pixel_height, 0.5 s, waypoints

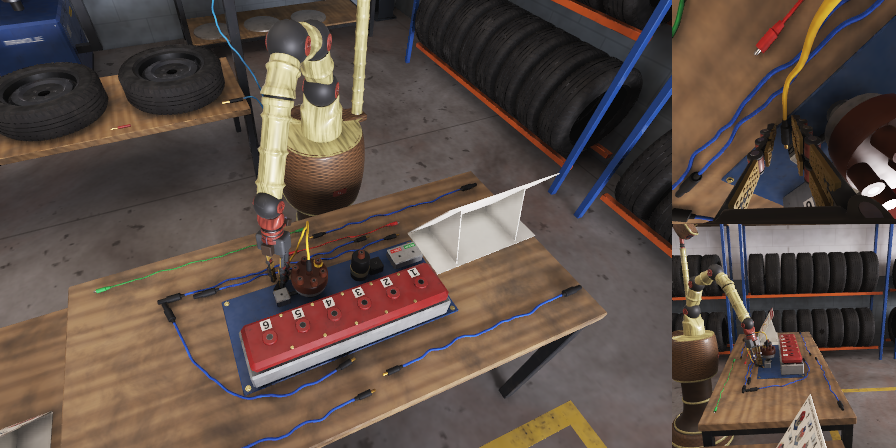R -166 1029 677, 3 98 -21, 93 -10 -35, 25. Base. Camera 1059, 1 75 66, 100 -1 0

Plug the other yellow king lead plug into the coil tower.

R277280019 B500500500
